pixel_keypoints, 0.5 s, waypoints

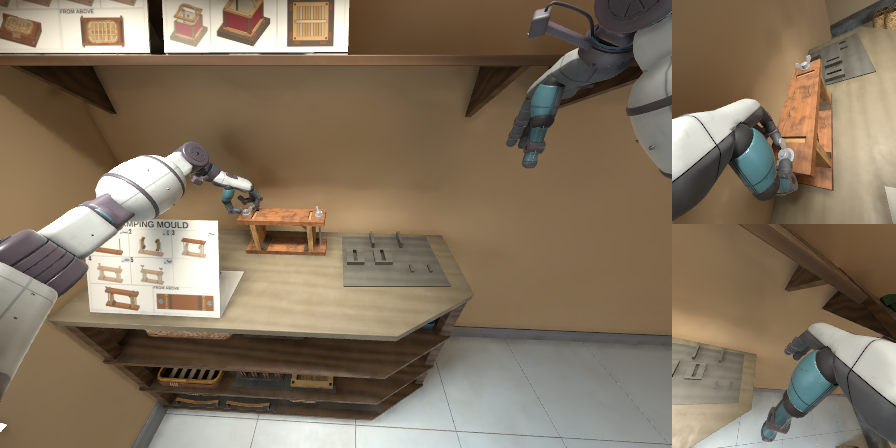R 384 -156 460, 0 81 58, 42 -53 74, 119, tips 21 -14 152, 30 130 154, 6 130 155. L -349 -51 869, 0 81 58, -86 30 -41, 15, tips 26 -34 134, 25 -83 136, 8 -54 93. Camera 642, 0 -82 -58

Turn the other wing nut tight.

R718282499t500500500 L402437501407480504412478496t493497498i501505497m500500500
